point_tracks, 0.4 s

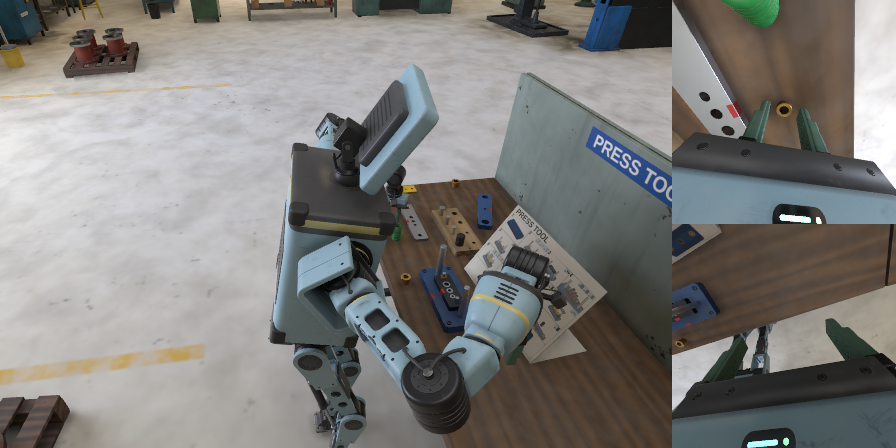R 365 250 953, 1 80 60, 6 60 -80, 110. L 235 -24 1810, 0 80 60, -93 -21 29, 39. Base. Camera 1087, 0 -80 -60
0: (512.6, 298.4, 0.881)
1: (489.3, 313.2, 1.005)
2: (510.7, 360.8, 0.902)
10: (393.1, 193.2, 1.739)
11: (384.1, 215.8, 1.819)
12: (397.6, 218.7, 1.802)
base: (0.000, 0.000, 0.000)

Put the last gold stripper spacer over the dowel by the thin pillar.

0: (512.6, 298.4, 0.881)
1: (489.3, 313.2, 1.005)
2: (510.7, 360.9, 0.901)
10: (392.8, 194.9, 1.744)
11: (388.3, 218.3, 1.818)
12: (392.8, 219.3, 1.813)
